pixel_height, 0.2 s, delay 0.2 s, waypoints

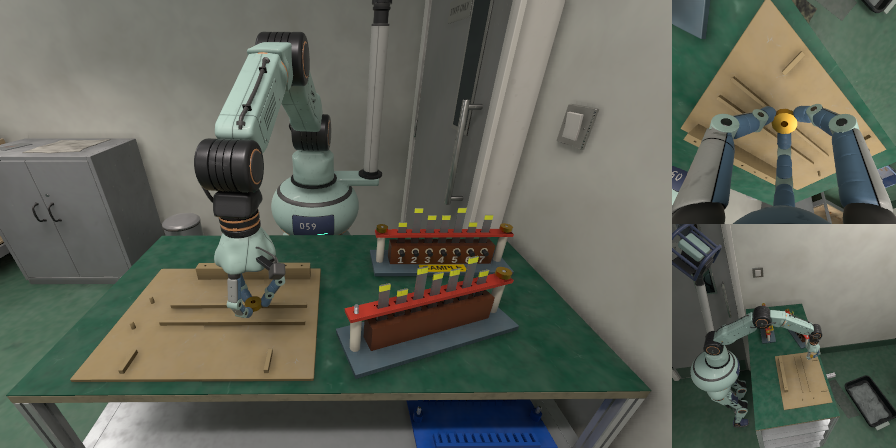R -147 381 423, 0 100 1, -96 0 -26, 24, tips 0 -19 147, 18 11 146, -17 10 146. Base. Camera 493, 0 47 88, 100 0 0

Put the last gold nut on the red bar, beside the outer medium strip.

R327282165500540500485t500510496i488493495m511491494 B500500500
